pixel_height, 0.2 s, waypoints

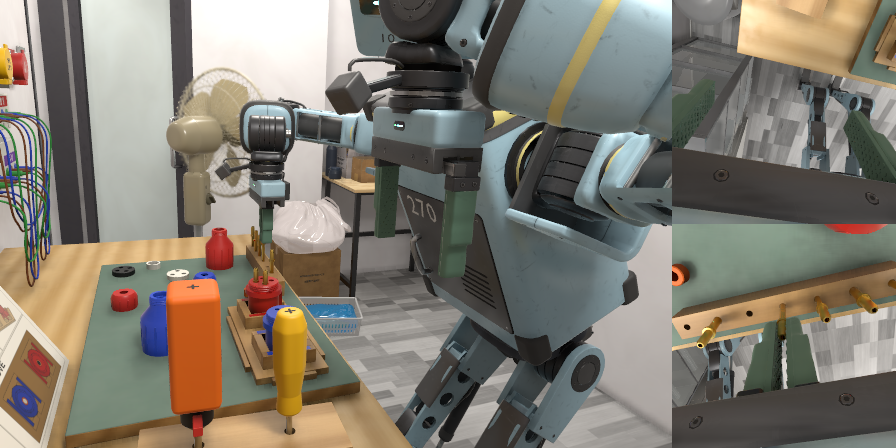R -131 281 952, 0 100 0, -37 0 93, 6. L 80 127 433, 1 100 0, -37 0 93, 110. Base. Camera 383, 1 25 97, 100 -5 0

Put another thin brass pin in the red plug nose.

R265219137500500500494 L414241256
